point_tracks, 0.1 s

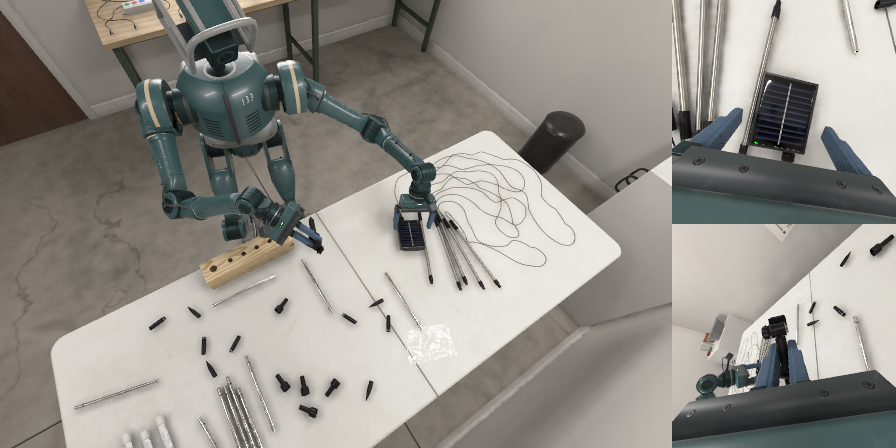R -57 49 888, 83 53 18, -56 78 27, 12. L 270 5 1123, -2 79 62, -100 2 -6, 110. Base. Camera 1770, 4 -49 -87
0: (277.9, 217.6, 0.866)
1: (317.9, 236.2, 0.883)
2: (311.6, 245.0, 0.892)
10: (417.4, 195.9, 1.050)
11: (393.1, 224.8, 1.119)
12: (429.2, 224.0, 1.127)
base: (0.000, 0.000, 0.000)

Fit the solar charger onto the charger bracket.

0: (277.9, 217.5, 0.866)
1: (316.7, 237.8, 0.885)
2: (312.8, 243.3, 0.890)
10: (415.7, 199.9, 1.068)
11: (392.0, 228.2, 1.137)
12: (427.5, 227.1, 1.146)
